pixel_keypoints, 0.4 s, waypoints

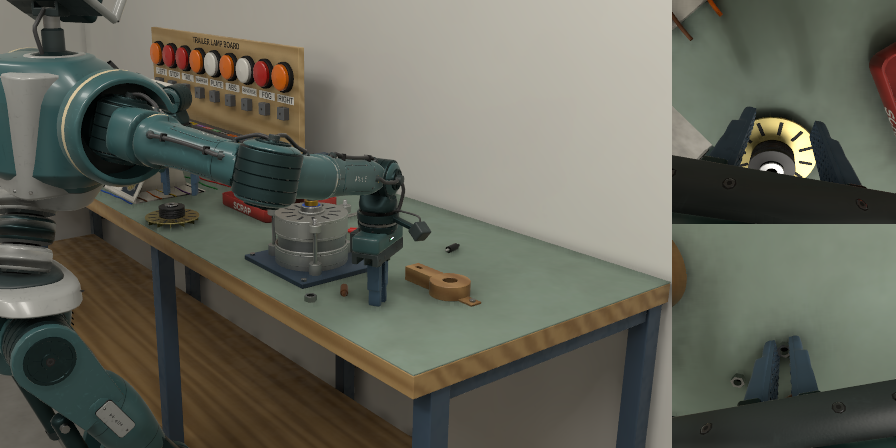R 71 123 1478, 1 96 29, -44 26 -86, 12. L -356 -79 1995, 1 96 30, 99 3 -15, 56. Base. Camera 1412, 0 -96 -29

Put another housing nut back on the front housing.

R542467491542566488540571495 L342370500361448500329446500 B500500500
